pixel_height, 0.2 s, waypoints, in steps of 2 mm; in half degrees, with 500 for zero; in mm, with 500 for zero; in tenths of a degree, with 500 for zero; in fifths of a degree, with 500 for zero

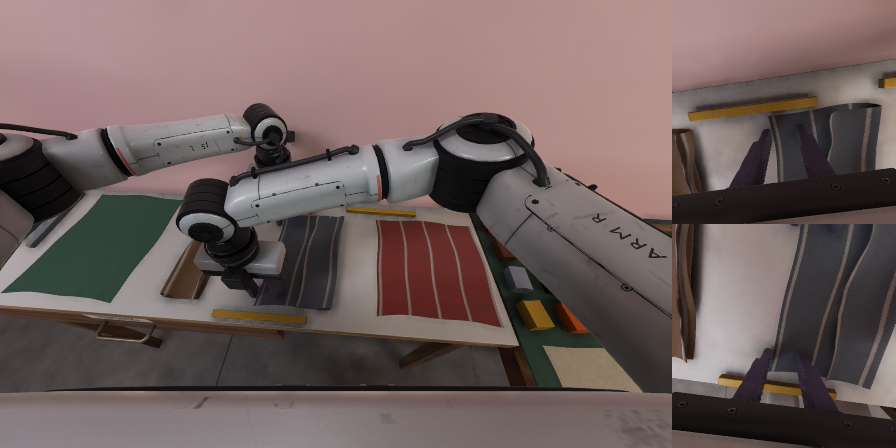R -148 461 179, 0 100 0, 100 0 -7, 41. L -123 461 371, 0 100 0, 100 0 -7, 41. Base. Head 0 52. Camera 1274, 0 79 62, 100 0 0

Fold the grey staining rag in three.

R265291406500500500497 L289220406500500500501 B500500500
